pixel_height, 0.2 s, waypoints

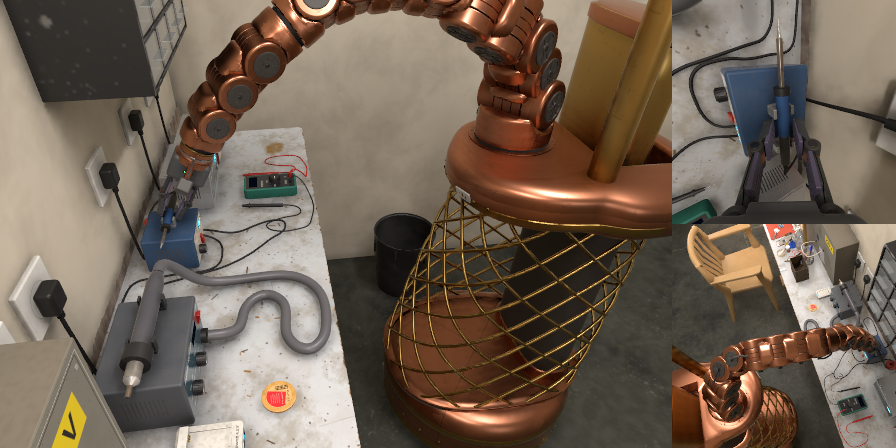R -335 541 779, -49 87 -7, -86 -50 -12, 25. Camera 645, 0 60 80, 100 1 0

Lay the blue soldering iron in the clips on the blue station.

R171208103500500500501
